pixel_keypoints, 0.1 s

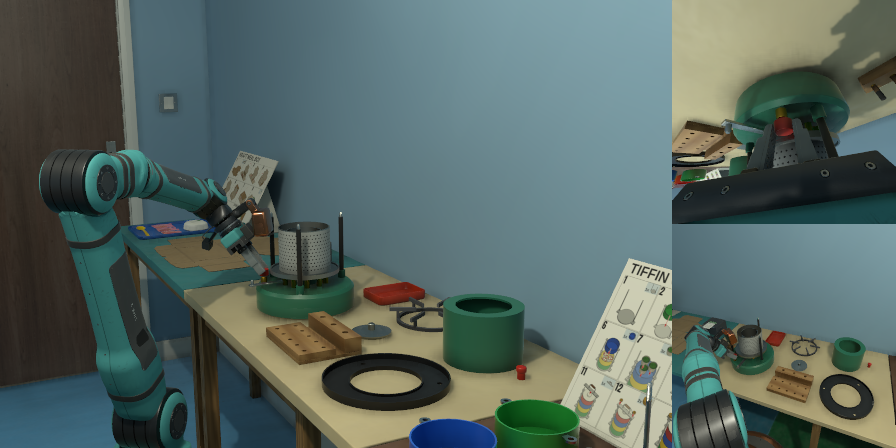R -191 112 2051, 61 79 8, 13 -20 97, 25. Camera 614, -2 -98 -20

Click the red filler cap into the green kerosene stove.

R396513501424569506426567495
